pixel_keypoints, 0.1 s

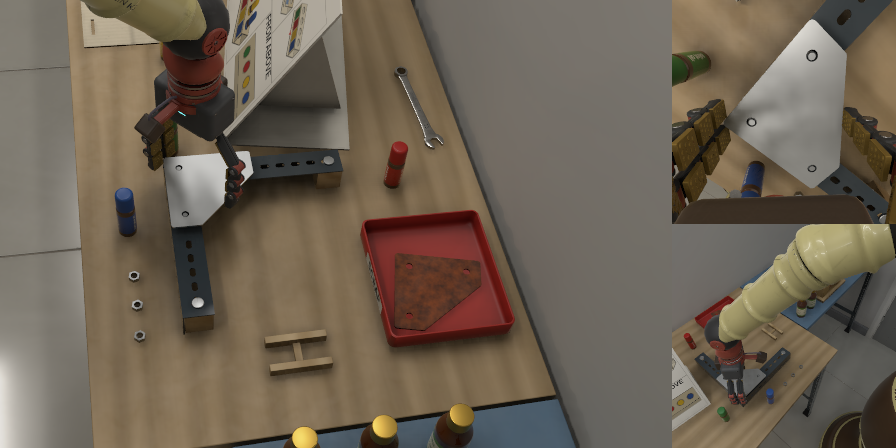R -190 -64 1300, -11 59 80, 82 50 -26, 108. Camera 1079, 11 -59 -80

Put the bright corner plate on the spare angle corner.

R359342502327400501394463503
